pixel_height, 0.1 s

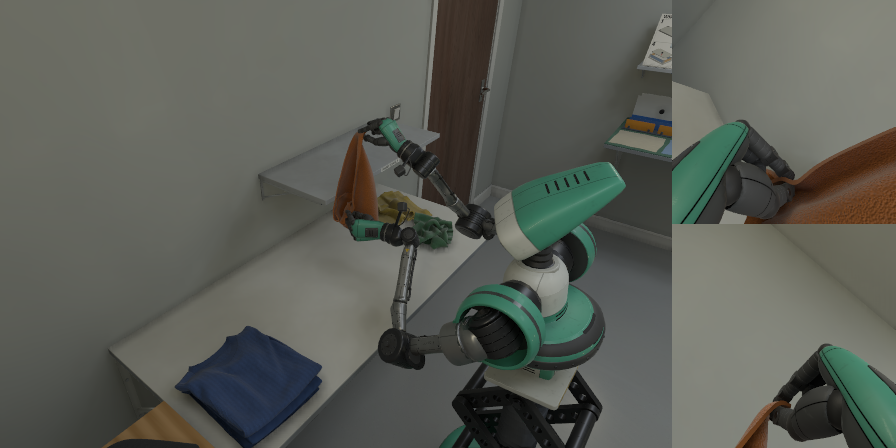R 70 531 1374, -78 22 58, -17 -98 14, 0, tips 15 38 125, 17 51 125, 7 45 63, -10 43 56, -22 42 51. L 32 784 1326, -42 2 91, 91 2 42, 0, tips 11 -39 124, 17 -54 126, 6 -45 62, -10 -43 56, -22 -42 50. Base. Camera 1170, -1 53 85, 100 2 0

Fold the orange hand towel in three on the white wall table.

R361132638501500500500t503524490i505476489m500500501r500500500l501500500 L350212383502500498500t507478491i504527488m500500500r500500500l500500500 B500500500
